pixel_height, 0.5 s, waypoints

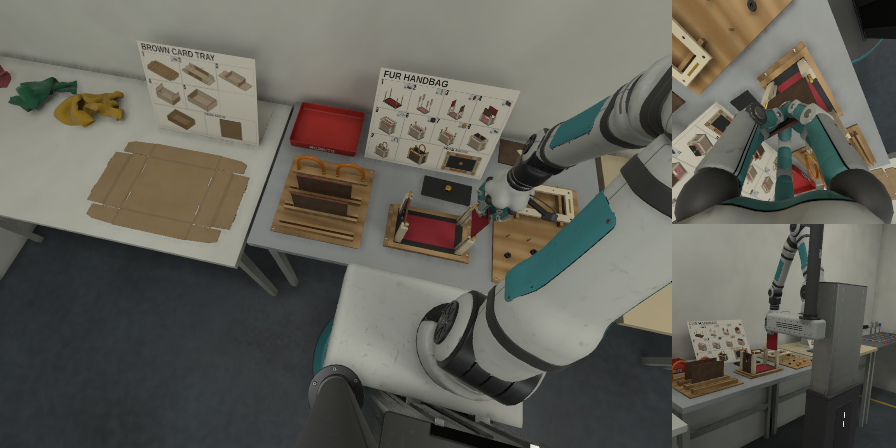R 400 721 349, 2 100 1, -97 2 23, 7, tips 0 -7 145, 11 -4 149, 8 11 146, -7 11 146, -11 -5 147. Base. Camera 938, 0 92 39, 100 0 0

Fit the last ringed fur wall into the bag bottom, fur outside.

R480217166501500501493t503515490i481506488m491482488r507484490l522507485
